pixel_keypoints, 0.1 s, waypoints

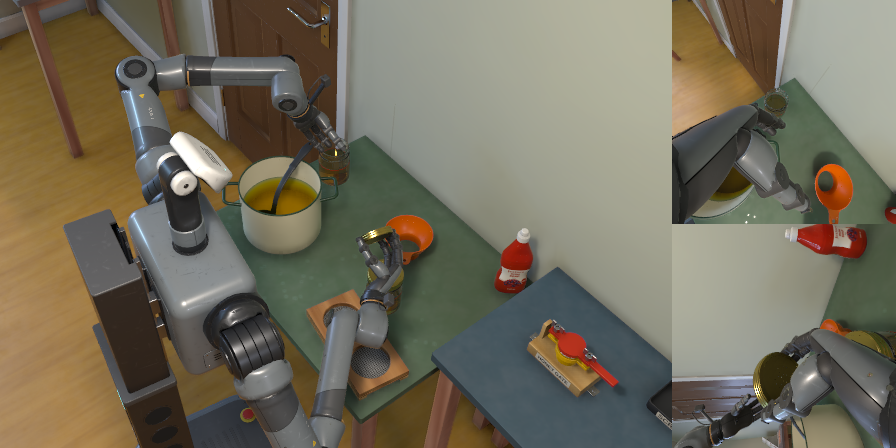R 93 37 1834, -36 -91 19, 74 -15 66, 82, tips 17 -1 125, 28 97 125, 6 98 125, -17 92 121. L 0 -204 1975, 64 69 32, 23 23 -95, 96, tips 17 13 122, 29 -106 124, 6 -107 124, -18 -107 121. Base. Camera 1644, 1 -66 -75

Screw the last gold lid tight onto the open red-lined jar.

R558593500525527503552518497t504544496i498473500m500483499r500500500 L455315516491370521485356515t500500500i500501500m500499500r500500500 B500500500
